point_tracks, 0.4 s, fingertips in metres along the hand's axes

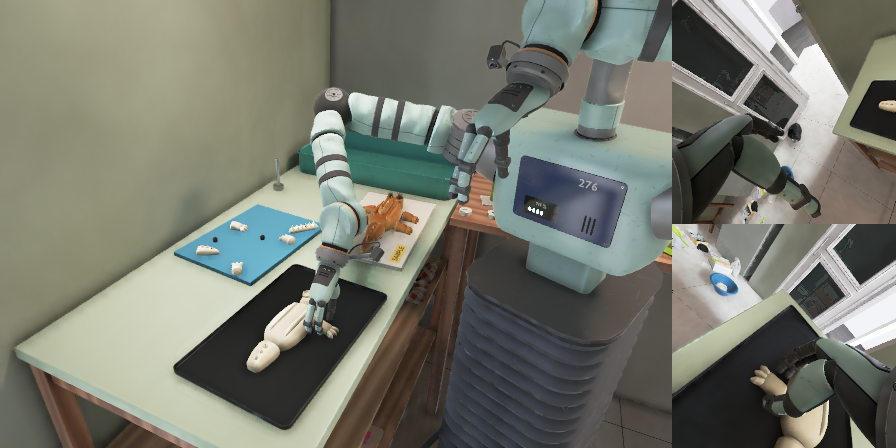R -24 191 891, -2 88 47, -47 41 -78, 34, tips 13 17 104, 18 62 105, 4 65 105. L 172 -51 542, -2 88 47, 74 -31 60, 81, tips 13 10 103, 18 -89 104, 3 -90 105. Base. Camera 1474, 2 -88 -47
0: (323.2, 269.9, 0.835)
1: (329.5, 313.7, 0.912)
2: (315.9, 329.6, 0.870)
3 thumb: (0.013, 0.017, 0.104)
4 index: (0.018, 0.062, 0.105)
5 middle: (0.004, 0.065, 0.105)
10: (500.0, 74.9, 0.485)
11: (502.9, 169.7, 0.572)
12: (456.2, 191.1, 0.512)
13 thumb: (0.013, 0.010, 0.103)
14 index: (0.018, -0.089, 0.104)
15 middle: (0.003, -0.090, 0.105)
base: (0.000, 0.000, 0.000)

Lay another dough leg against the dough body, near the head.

0: (318.0, 235.9, 0.841)
1: (325.8, 281.6, 0.921)
2: (309.8, 297.4, 0.874)
3 thumb: (0.013, 0.013, 0.105)
4 index: (0.018, 0.066, 0.105)
5 middle: (0.004, 0.066, 0.106)
10: (500.9, 74.6, 0.485)
11: (503.7, 169.6, 0.572)
12: (457.0, 190.8, 0.512)
